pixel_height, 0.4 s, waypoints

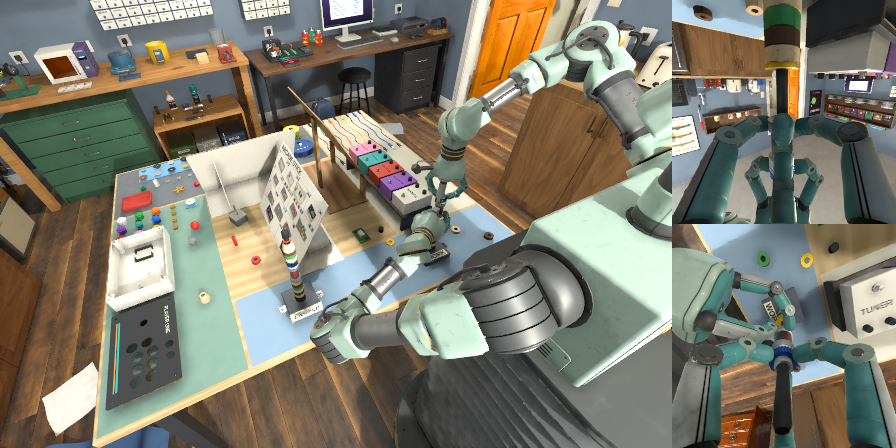R 279 616 719, 0 100 0, 45 0 89, 25, tips 0 -21 132, 18 9 132, -17 11 132. L 277 662 719, 49 17 85, -79 49 35, 31, tips 0 20 140, 18 -14 150, 25 13 117. Base. Camera 857, -4 70 71, 100 5 0

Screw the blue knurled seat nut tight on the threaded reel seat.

R441198241500536500485t500516489i475489480m523486480 L437210196500500500485t500489494i492512496m500500500 B500500500
